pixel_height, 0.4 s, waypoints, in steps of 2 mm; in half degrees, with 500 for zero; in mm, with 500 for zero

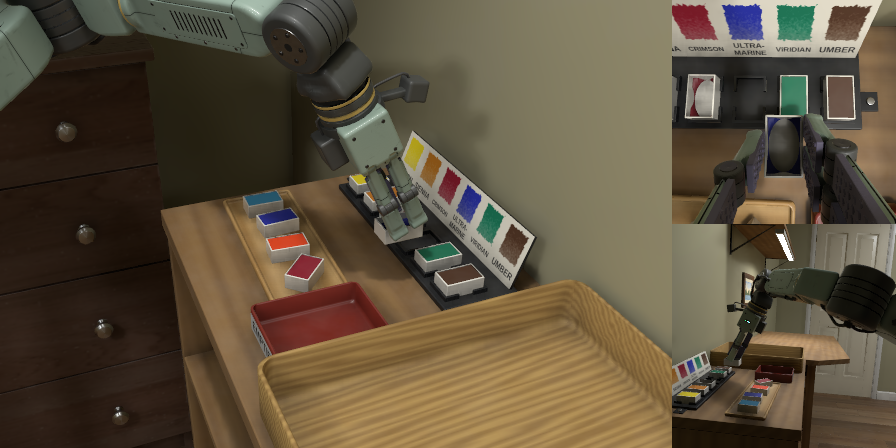R 71 451 765, 38 91 16, 38 0 -93, 29. Camera 1362, 0 52 85, 100 -1 0

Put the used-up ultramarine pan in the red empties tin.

R349259454499500501487
